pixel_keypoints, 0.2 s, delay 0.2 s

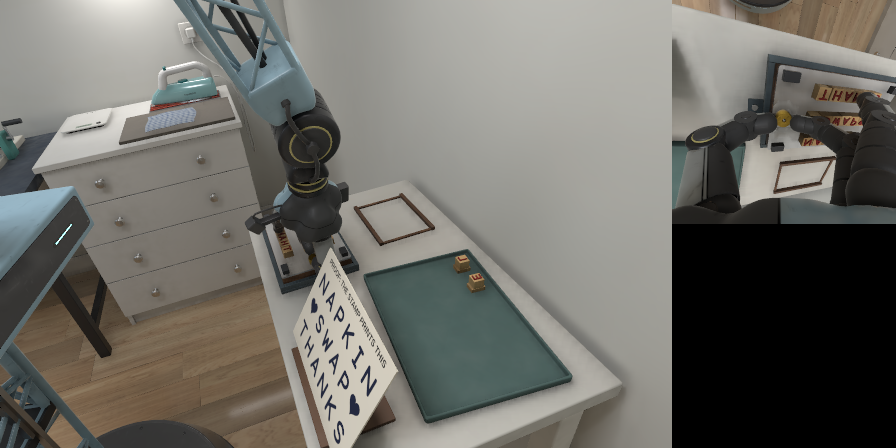R -39 61 737, 1 67 74, -44 -66 61, 15, tips 0 -21 157, 30 102 173, 0 18 160, -30 108 170. Base. Camera 502, -12 -82 -57

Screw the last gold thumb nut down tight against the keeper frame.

R459482507474556511479543498t500504499i500494503m500492496r500494504 B500500500
